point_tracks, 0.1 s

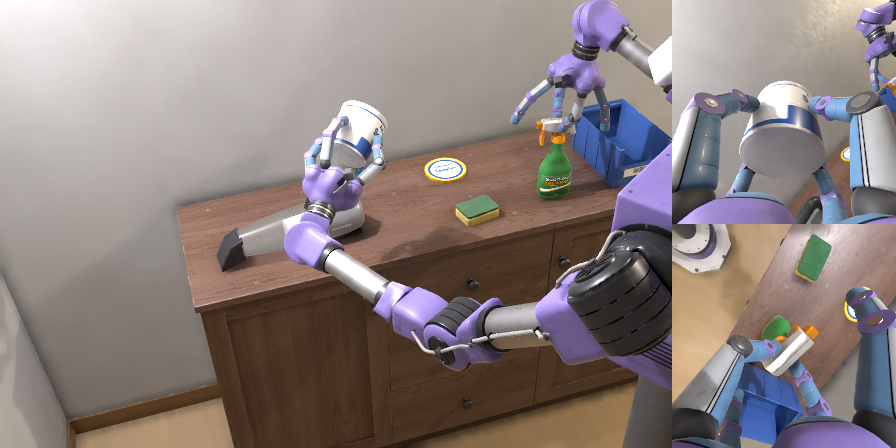R 556 -251 1922, -13 80 59, -8 -60 79, 18, tips 0 -18 178, 116 0 176, -1 19 178, -116 0 177. L 36 -182 1700, 35 -82 45, 87 11 -48, 98, tips 0 59 178, 59 0 178, 0 -58 178, -57 0 178. Camera 2031, -8 -79 -61
0: (574.9, 77.7, 1.851)
1: (562.0, 125.6, 1.906)
2: (557.3, 117.9, 1.937)
3: (0.000, -0.018, 0.178)
4: (0.116, 0.000, 0.176)
5: (-0.001, 0.019, 0.178)
6: (-0.116, 0.000, 0.177)
10: (332.0, 183.9, 1.647)
11: (375.3, 141.6, 1.672)
12: (327.9, 138.5, 1.729)
13: (0.000, 0.059, 0.178)
14: (0.059, 0.000, 0.178)
15: (0.000, -0.058, 0.178)
16: (-0.057, 0.000, 0.178)

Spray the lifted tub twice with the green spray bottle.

0: (574.7, 79.2, 1.853)
1: (560.9, 125.5, 1.915)
2: (558.0, 120.7, 1.933)
3: (0.000, -0.002, 0.168)
4: (0.115, 0.000, 0.177)
5: (0.000, -0.004, 0.164)
10: (332.0, 183.9, 1.646)
11: (372.2, 141.4, 1.676)
12: (330.9, 138.7, 1.725)
13: (0.000, 0.051, 0.176)
14: (0.046, 0.002, 0.175)
15: (0.001, -0.047, 0.176)
16: (-0.048, 0.002, 0.177)
